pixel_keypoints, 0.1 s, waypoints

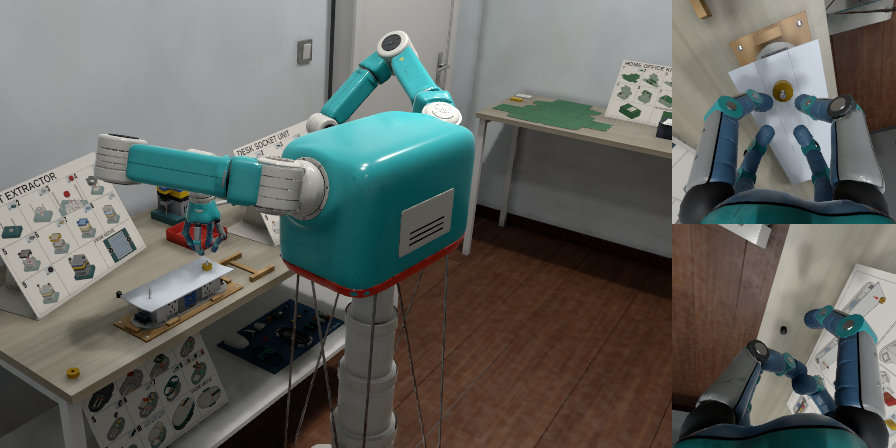R -46 -67 1993, -4 91 42, -48 -38 79, 0, tips 0 18 98, 33 0 123, 0 19 87, -33 0 123. L -324 56 1734, -2 91 41, 99 9 -15, 32, tips 0 23 123, 23 0 123, 0 -23 123, -23 0 123. Base. Camera 912, 4 -91 -41

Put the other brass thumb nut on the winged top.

R484404500485465500481462500t500504491i500500500m500500504r500500500 L343471456360537466333543448t500506500i506500500m500494500r495500500 B500500500
